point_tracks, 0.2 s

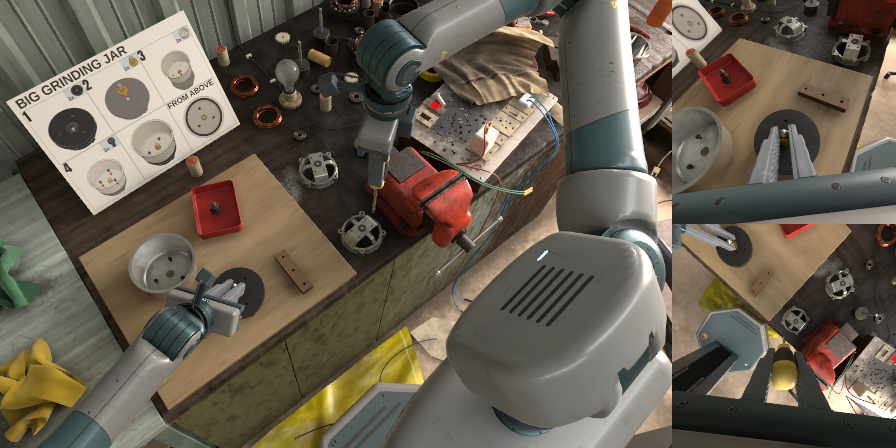R 73 -92 906, 1 48 87, 30 -84 46, 29. L -207 130 1068, 19 -17 97, 95 26 -14, 15. Base. Camera 1080, 0 -48 -88
0: (382.4, 124.5, 0.801)
1: (373.9, 181.1, 0.894)
2: (381.5, 158.6, 0.917)
10: (208.0, 306.2, 0.952)
11: (241.0, 289.6, 1.066)
12: (225.1, 284.8, 1.070)
base: (0.000, 0.000, 0.000)

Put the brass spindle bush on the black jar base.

0: (382.6, 124.5, 0.800)
1: (376.2, 174.4, 0.901)
2: (379.3, 165.2, 0.910)
10: (209.4, 308.0, 0.960)
11: (238.6, 290.3, 1.074)
12: (229.4, 287.5, 1.077)
